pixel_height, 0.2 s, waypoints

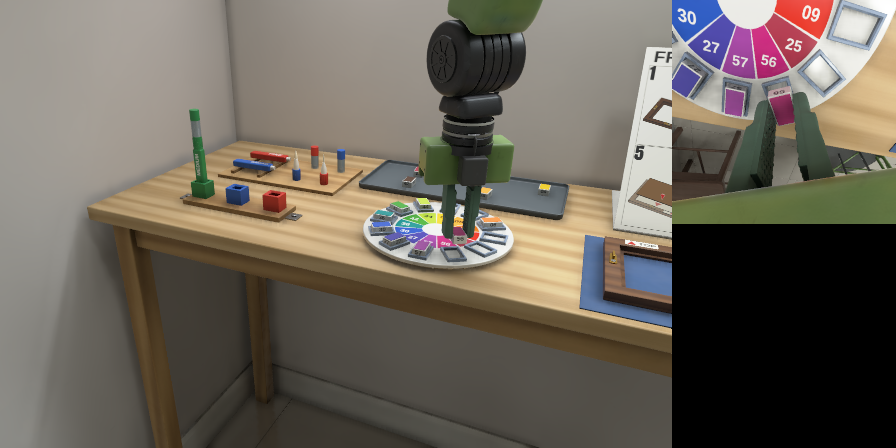R 168 323 665, 0 100 0, 100 -1 7, 18. Base. Camera 361, 0 41 91, 100 0 0

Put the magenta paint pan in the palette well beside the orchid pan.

R453241033499497501495 B500500500
